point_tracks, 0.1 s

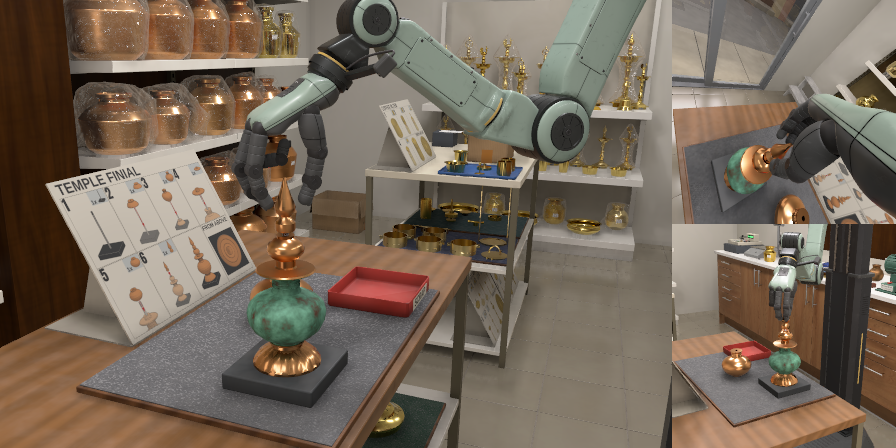R -70 -41 872, -1 97 26, -95 7 -30, 37, tips 20 28 149, 31 84 150, 8 84 149, -13 48 78. Camera 476, 1 -97 -26
0: (282.5, 104.1, 0.841)
1: (303.8, 191.8, 0.881)
2: (263.4, 194.3, 0.864)
3: (0.020, 0.028, 0.149)
4: (0.031, 0.084, 0.150)
5: (0.008, 0.084, 0.149)
6: (-0.013, 0.048, 0.078)

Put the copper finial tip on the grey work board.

0: (282.9, 110.6, 0.844)
1: (304.2, 198.3, 0.881)
2: (263.1, 199.8, 0.869)
4: (0.030, 0.084, 0.150)
5: (0.008, 0.083, 0.149)
6: (-0.013, 0.048, 0.079)
